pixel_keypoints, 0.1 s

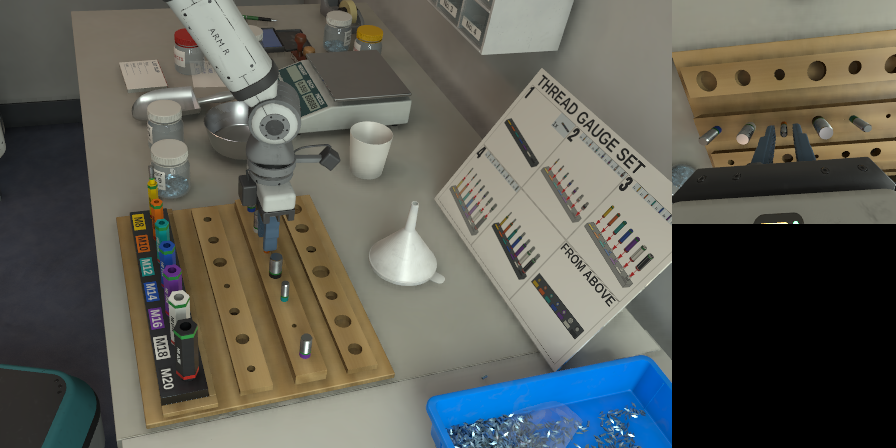R -108 19 1099, -11 77 63, 31 63 -71, 24. Base. Camera 782, 10 -77 -63

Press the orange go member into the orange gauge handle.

R434430504428508504434535504
